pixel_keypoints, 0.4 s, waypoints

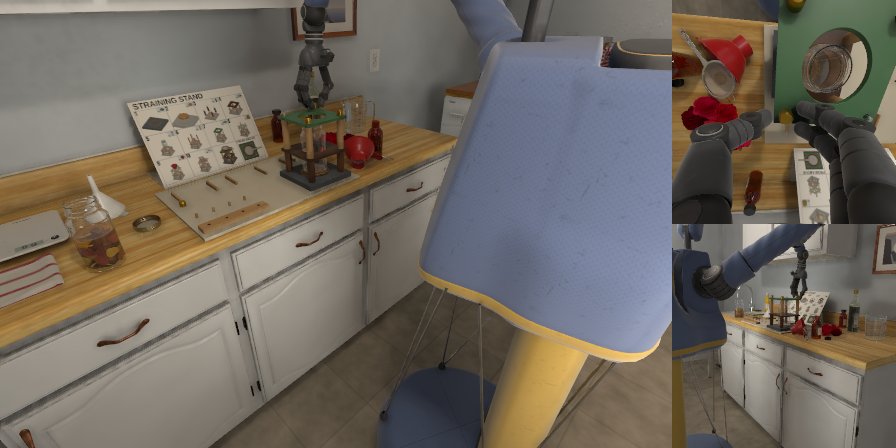R -71 -419 1210, -1 89 46, -74 30 -60, 29, tips 0 -26 176, 15 26 178, -15 25 178. Base. Camera 1426, -2 -85 -52

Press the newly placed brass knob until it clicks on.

R477248487484306492471309486t500499501i500501500m500500500 B500500500
